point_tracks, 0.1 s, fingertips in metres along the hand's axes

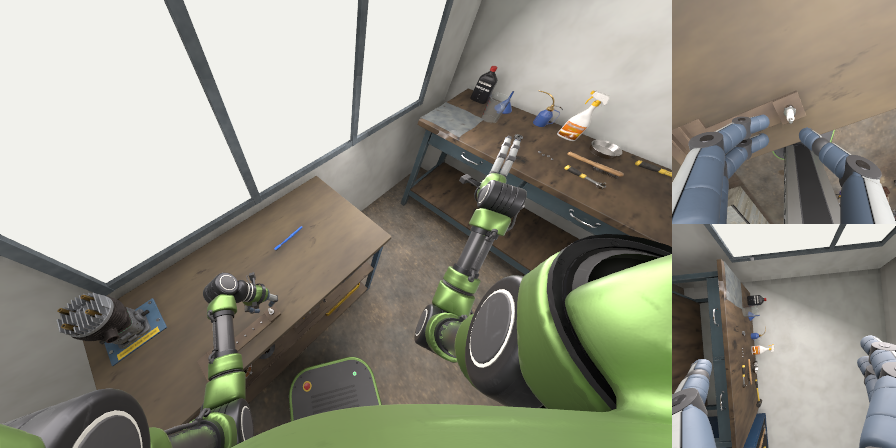R 487 -180 727, 46 -73 51, 0 -57 -82, 126, tips 0 -87 139, 12 86 140, -12 85 140. L -272 307 894, -1 58 81, 97 -20 15, 32, tips 0 25 145, 12 -24 146, -12 -24 147. Base. Camera 1029, 0 -57 -82
0: (489.3, 189.8, 0.666)
1: (482.3, 181.0, 0.787)
2: (508.8, 143.7, 0.667)
3 thumb: (0.000, -0.087, 0.139)
4 index: (0.012, 0.086, 0.140)
5 middle: (-0.012, 0.085, 0.140)
10: (254.0, 293.9, 0.796)
11: (269.7, 303.0, 0.898)
12: (255.6, 306.5, 0.890)
13 thumb: (0.000, 0.025, 0.145)
14 index: (0.012, -0.024, 0.146)
15 middle: (-0.012, -0.024, 0.147)
base: (0.000, 0.000, 0.000)

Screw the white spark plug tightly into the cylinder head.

0: (489.2, 189.8, 0.666)
1: (482.3, 180.9, 0.786)
2: (508.6, 143.8, 0.667)
4 index: (0.012, 0.087, 0.139)
5 middle: (-0.012, 0.086, 0.139)
10: (257.8, 294.7, 0.800)
11: (273.3, 303.4, 0.902)
12: (259.2, 306.7, 0.895)
13 thumb: (0.000, 0.026, 0.146)
14 index: (0.012, -0.025, 0.147)
